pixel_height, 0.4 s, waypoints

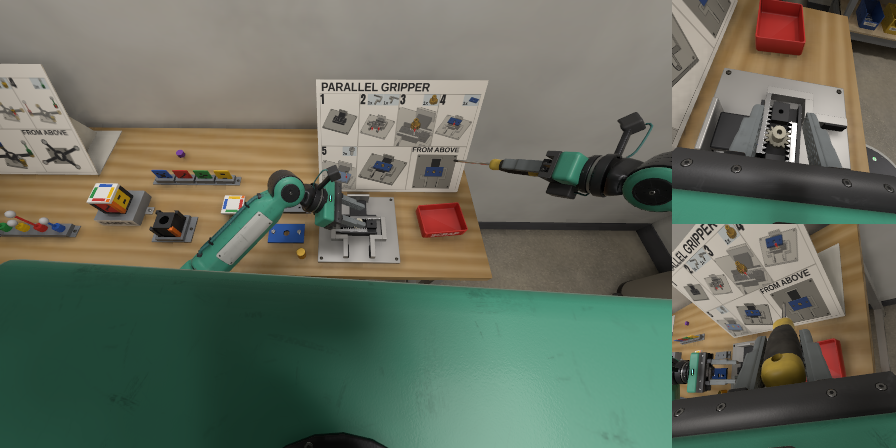R 374 437 355, -47 62 63, 85 52 12, 33. L 60 598 328, 82 58 -1, -1 0 -100, 42. Base. Head 4 63. Camera 677, 0 89 45, 100 0 0

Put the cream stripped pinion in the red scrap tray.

R514166240500500500468 L357220047 B500500500 E499499
